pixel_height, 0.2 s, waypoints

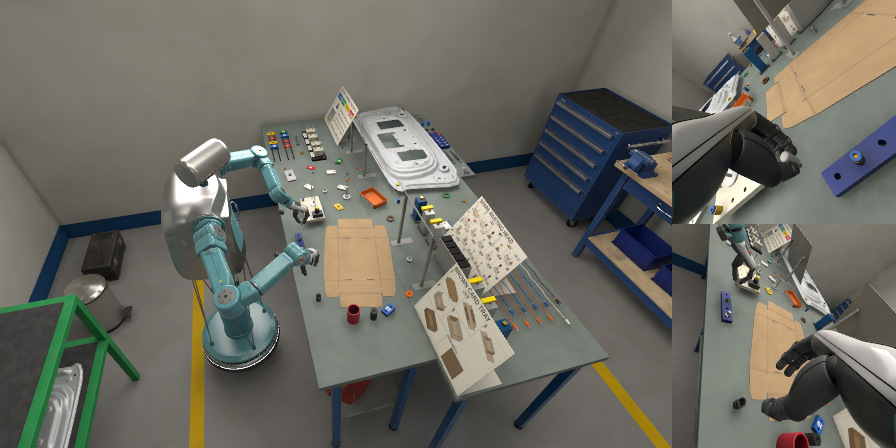R -110 1217 1014, -1 100 0, 50 1 87, 45, tips 15 17 125, 24 76 125, 6 77 125. L -183 1373 1472, 0 100 0, -97 0 -25, 8, tips 15 -34 124, 24 -57 126, 7 -57 125. Base. Camera 1466, 0 69 73, 100 0 0

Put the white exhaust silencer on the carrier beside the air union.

R308267248500500499499t500500500i500500500m500500500 L301214093500501500492t501494498i499505499m500503499 B500499500
